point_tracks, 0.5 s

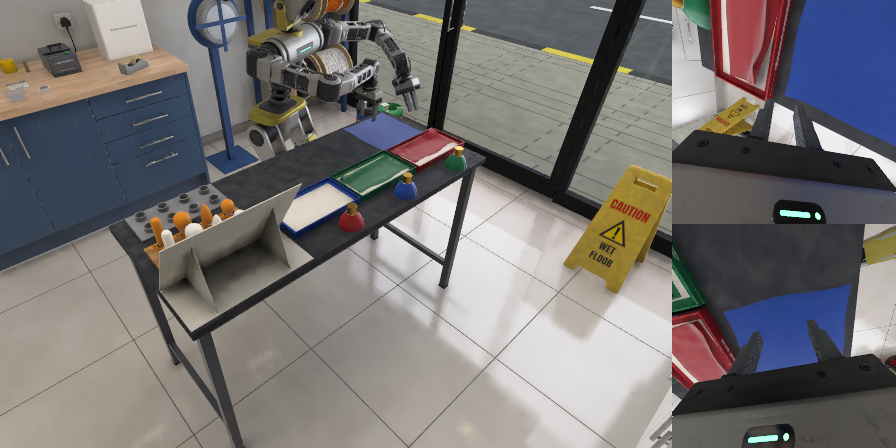R 138 -470 1903, 0 77 64, -67 -47 57, 63. L 346 -520 1972, 33 90 27, -59 -3 81, 28. Base. Camera 967, 0 -77 -64
0: (368.3, 87.6, 1.827)
1: (373.8, 117.7, 1.880)
2: (360.2, 111.3, 1.927)
10: (404.5, 80.6, 1.939)
11: (408.3, 108.1, 1.991)
12: (416.2, 106.1, 1.952)
base: (0.000, 0.000, 0.000)

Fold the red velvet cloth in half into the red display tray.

0: (368.3, 87.7, 1.827)
1: (373.8, 117.7, 1.880)
2: (360.2, 111.3, 1.927)
10: (408.9, 88.7, 1.948)
11: (418.5, 114.8, 1.971)
12: (424.5, 110.9, 1.936)
